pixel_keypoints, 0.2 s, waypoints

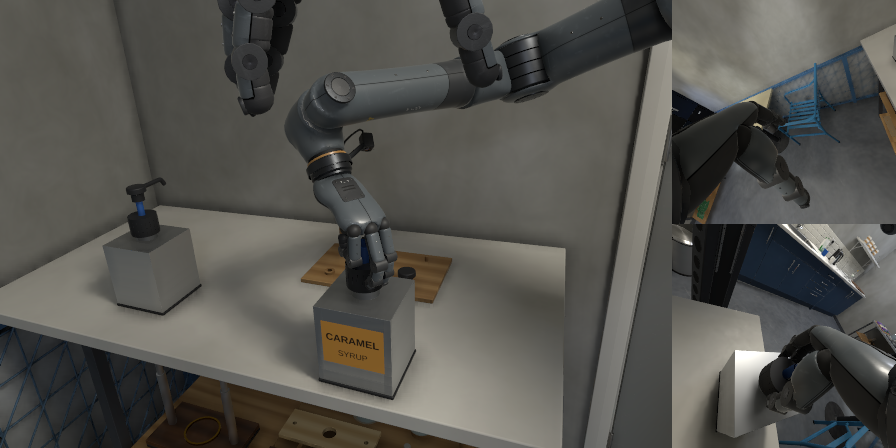R 41 62 726, 4 91 40, 50 33 -80, 52, tips 16 10 124, 26 79 125, 6 78 125, -13 40 67. L 19 -80 264, 7 92 39, 99 -11 8, 96, tips 17 13 122, 29 -106 123, 6 -107 125, -18 -107 121. Base. Camera 1322, -6 -92 -39

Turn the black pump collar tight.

R526445500516549497540577502t500500500i499494500m500494500r500500500 L525056498 B500500500
